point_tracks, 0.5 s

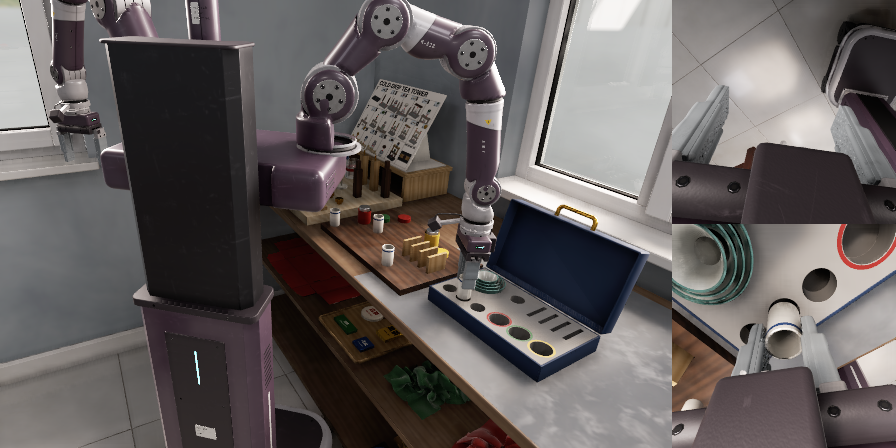R 298 126 1060, -3 90 43, 1 43 -90, 31. L -673 -178 1250, -3 91 42, 97 12 -19, 94. Base. Camera 645, 3 -91 -42
0: (473.5, 231.1, 1.009)
1: (462.3, 272.3, 1.083)
2: (468.2, 284.2, 1.037)
10: (76.0, 112.3, 1.199)
11: (103.9, 159.1, 1.239)
12: (67.1, 155.2, 1.261)
base: (0.000, 0.000, 0.000)

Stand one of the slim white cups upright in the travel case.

0: (472.5, 236.2, 1.015)
1: (463.2, 280.6, 1.074)
2: (465.5, 285.3, 1.056)
